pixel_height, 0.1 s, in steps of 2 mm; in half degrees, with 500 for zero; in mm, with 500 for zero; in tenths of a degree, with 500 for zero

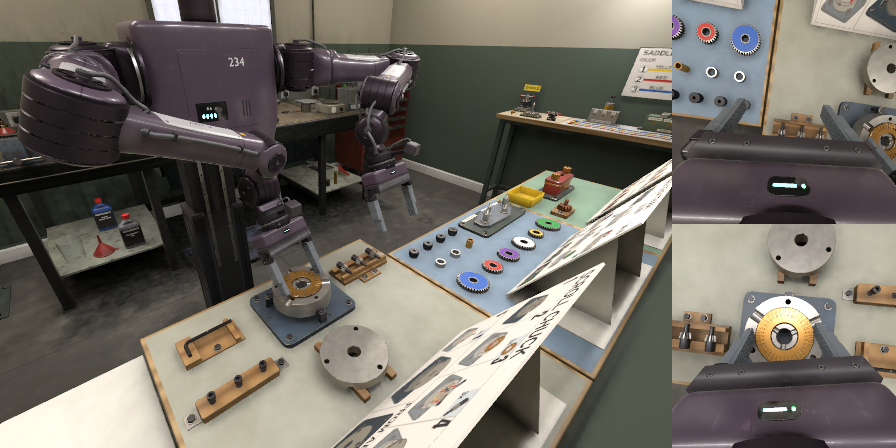R -68 437 534, 41 85 -34, -64 0 -77, 86. L 148 360 662, 31 89 -33, -73 0 -69, 110. Base. Camera 1375, 1 49 87, 100 -1 0

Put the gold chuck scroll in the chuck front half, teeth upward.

R301278468500500500510 L397217507500500500500 B500500500
